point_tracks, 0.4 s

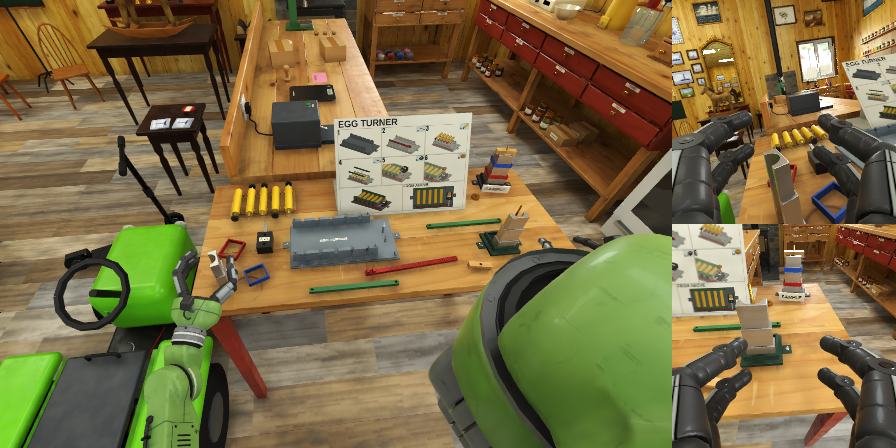R 545 58 770, -5 -38 92, 100 -4 4, 69, tips 18 -43 146, 18 43 146, -18 43 146, -18 -42 146. L -279 85 709, 5 -83 56, 98 15 13, 63, tips 18 40 147, 18 -39 147, -18 -39 147, -18 39 147. Base. Camera 733, 0 -68 -73
0: (598.9, 272.7, 0.659)
1: (540.5, 247.8, 0.768)
2: (576.1, 246.1, 0.772)
3: (0.018, -0.043, 0.146)
4: (0.018, 0.043, 0.146)
5: (-0.018, 0.043, 0.146)
6: (-0.018, -0.042, 0.146)
10: (194.9, 313.8, 0.643)
11: (229.7, 263.4, 0.715)
12: (191.6, 258.4, 0.704)
13: (0.018, 0.040, 0.147)
14: (0.018, -0.039, 0.147)
15: (-0.018, -0.039, 0.147)
16: (-0.018, 0.039, 0.147)
base: (0.000, 0.000, 0.000)

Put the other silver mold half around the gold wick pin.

0: (598.4, 272.4, 0.660)
1: (540.1, 247.6, 0.769)
2: (575.7, 245.9, 0.773)
6: (-0.018, -0.043, 0.146)
10: (164.0, 288.4, 0.638)
11: (224.0, 261.8, 0.706)
12: (196.5, 240.0, 0.718)
14: (0.018, -0.040, 0.147)
15: (-0.018, -0.040, 0.147)
16: (-0.018, 0.040, 0.147)
